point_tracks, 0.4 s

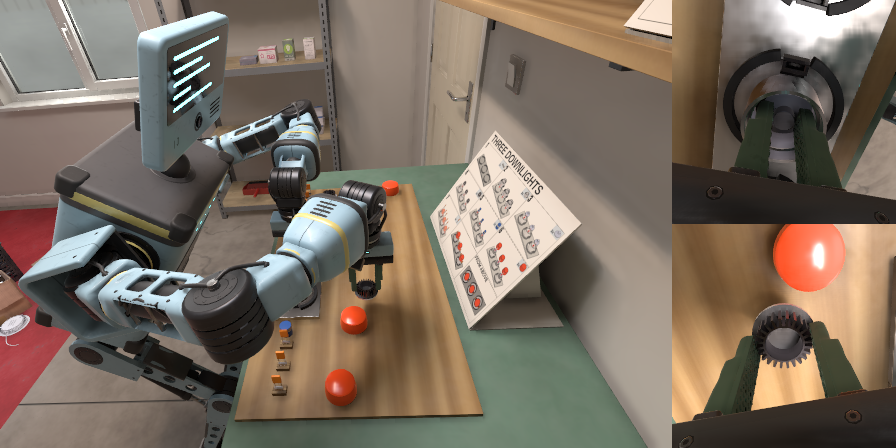R 65 129 788, 8 82 57, -100 7 4, 41. L -91 76 940, 8 81 58, -100 5 7, 18. Base. Camera 643, -8 -82 -57
0: (362.8, 238.6, 0.720)
1: (379.0, 281.8, 0.787)
2: (351.0, 283.7, 0.790)
10: (293.1, 214.1, 0.871)
11: (292.4, 253.0, 0.941)
12: (307.0, 252.4, 0.939)
base: (0.000, 0.000, 0.000)

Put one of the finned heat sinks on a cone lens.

0: (362.8, 238.7, 0.720)
1: (369.9, 282.5, 0.788)
2: (359.9, 283.1, 0.789)
10: (291.6, 203.7, 0.856)
11: (291.1, 244.1, 0.926)
12: (305.9, 243.4, 0.923)
